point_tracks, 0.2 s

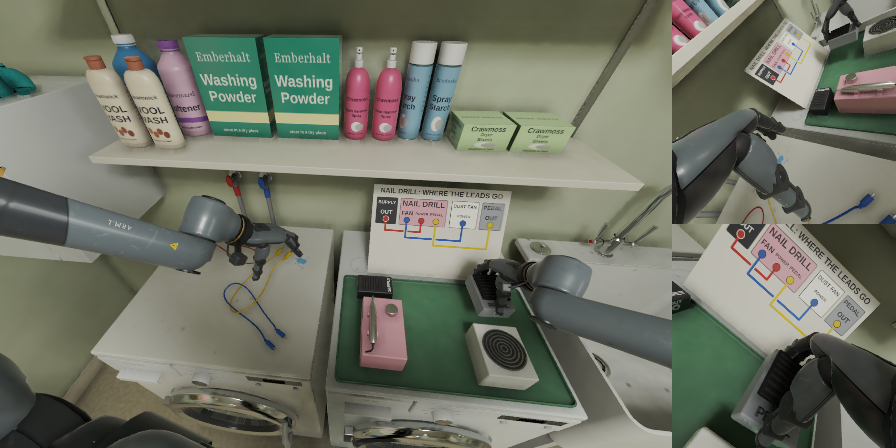R 415 177 685, 0 75 66, 3 -66 75, 96, tips 17 -17 120, 29 101 124, 6 101 124, -18 102 122. L -146 95 627, -1 75 66, -73 45 -52, 96, tips 17 13 122, 29 -106 123, 6 -107 125, -18 -107 121. Base. Camera 703, 0 -75 -66
0: (507.8, 259.2, 0.606)
1: (497.7, 307.7, 0.642)
2: (479.5, 271.1, 0.729)
3: (0.017, -0.017, 0.120)
4: (0.029, 0.101, 0.124)
5: (0.006, 0.101, 0.124)
6: (-0.018, 0.102, 0.122)
10: (268.2, 225.5, 0.548)
11: (255.6, 274.4, 0.597)
12: (295.2, 249.5, 0.657)
13: (0.017, 0.013, 0.122)
14: (0.029, -0.106, 0.123)
15: (0.006, -0.107, 0.125)
16: (-0.018, -0.107, 0.121)
base: (0.000, 0.000, 0.000)

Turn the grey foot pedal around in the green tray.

0: (508.0, 258.7, 0.604)
1: (500.7, 305.5, 0.644)
2: (476.5, 272.1, 0.723)
3: (0.014, 0.015, 0.124)
4: (0.027, 0.071, 0.126)
5: (0.006, 0.080, 0.123)
6: (-0.018, 0.098, 0.123)
10: (267.9, 225.5, 0.548)
11: (255.4, 274.4, 0.597)
12: (295.0, 249.5, 0.657)
